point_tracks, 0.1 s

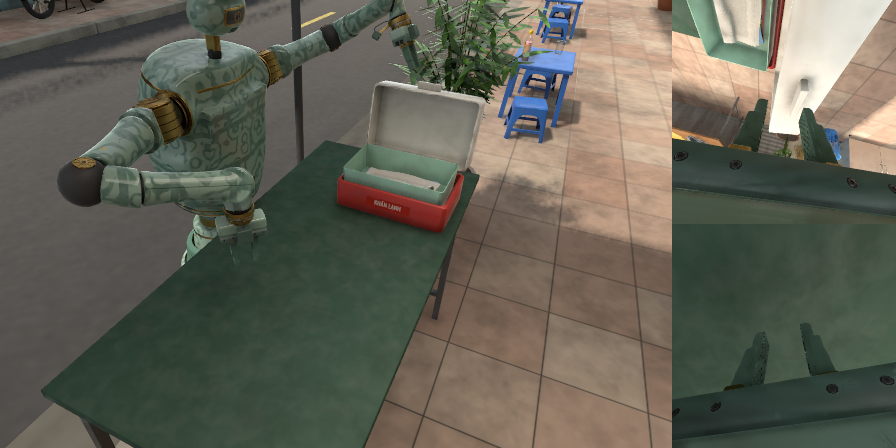R -222 82 1119, -1 81 59, 93 -21 30, 36. L 255 -519 1479, 38 89 25, 47 -42 77, 36. Base. Camera 854, 2 -81 -59
0: (239.3, 216.7, 1.048)
1: (233.6, 259.0, 1.110)
2: (256.2, 253.7, 1.127)
10: (400.5, 27.1, 1.449)
11: (416.1, 62.5, 1.501)
12: (410.3, 65.2, 1.457)
base: (0.000, 0.000, 0.000)

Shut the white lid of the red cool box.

0: (230.1, 219.4, 1.053)
1: (224.9, 261.2, 1.116)
2: (247.6, 256.2, 1.132)
10: (404.0, 27.9, 1.470)
11: (420.1, 62.6, 1.518)
12: (415.1, 64.5, 1.473)
